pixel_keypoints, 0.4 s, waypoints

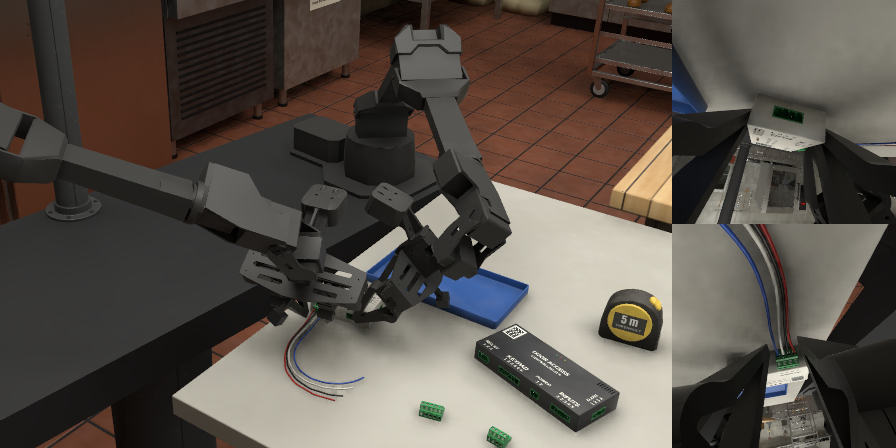R -24 111 1073, 16 50 85, -93 -22 30, 28. L 40 104 1096, -67 49 55, -39 40 -83, 55. Camera 634, 3 -88 -48

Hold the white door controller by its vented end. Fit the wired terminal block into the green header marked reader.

R463557503 L596553500520635504537600496
